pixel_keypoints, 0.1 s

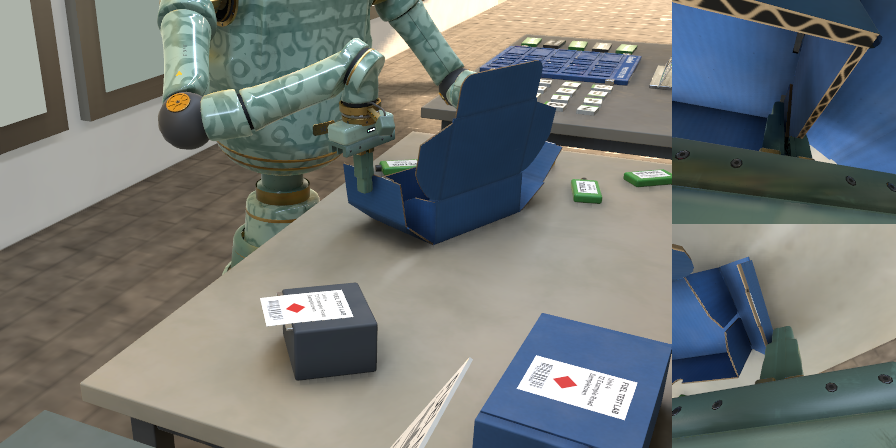R 50 -68 1352, 7 89 44, -76 34 -55, 0. L 331 -63 1563, 27 96 5, 78 -25 57, 2. Base. Camera 589, 0 -92 -40

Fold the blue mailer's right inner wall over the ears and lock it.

R538331510546424512538429512 L647372502664457501659460503 B500500500
